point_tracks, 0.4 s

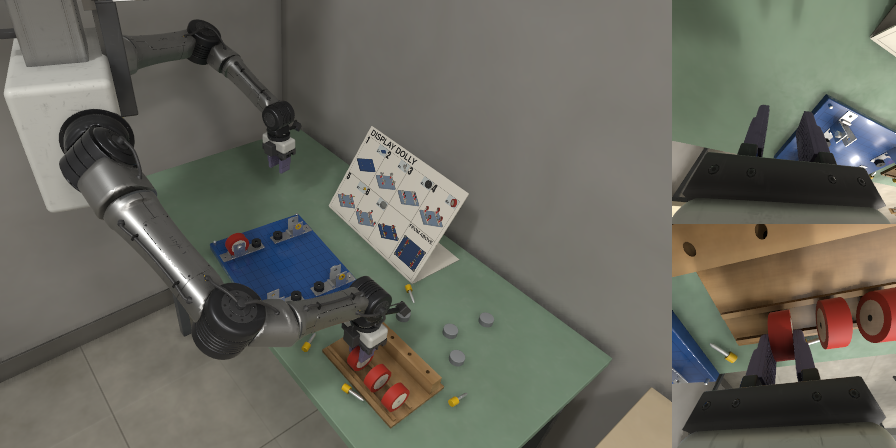R 59 289 1186, -6 77 64, 62 53 -58, 24. L -180 -187 1633, -6 77 63, 76 45 -48, 36. Base. Camera 1052, 6 -77 -63
0: (365.4, 314.5, 1.109)
1: (354.4, 342.5, 1.198)
2: (366.7, 355.2, 1.173)
10: (277.7, 130.5, 1.557)
11: (284.5, 167.5, 1.620)
12: (272.0, 160.6, 1.646)
base: (0.000, 0.000, 0.000)

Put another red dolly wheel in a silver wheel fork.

0: (354.7, 276.3, 1.130)
1: (346.8, 310.8, 1.210)
2: (354.5, 314.0, 1.204)
10: (277.9, 130.6, 1.557)
11: (284.6, 167.6, 1.620)
12: (272.2, 160.6, 1.646)
